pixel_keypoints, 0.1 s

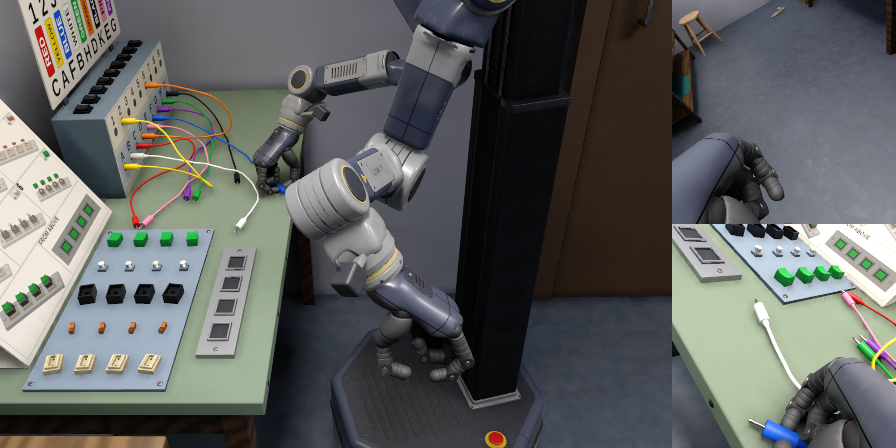R -118 -65 1395, 15 90 40, -87 32 -39, 0, tips 18 35 105, 19 56 107, 7 44 68, -9 40 61, -21 40 55. L 94 178 734, -5 92 39, -100 -6 3, 10, tips 18 -29 106, 18 -65 107, 6 -43 74, -10 -40 66, -22 -39 59. Base. Camera 1531, -4 -81 -58

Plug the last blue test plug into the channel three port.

R432364494446443493439445495t501512494i502488493m500500497r500500498l500500499 L593594500567732500597735500t500500500i500500500m500500500r500500500l500500499 B500500500
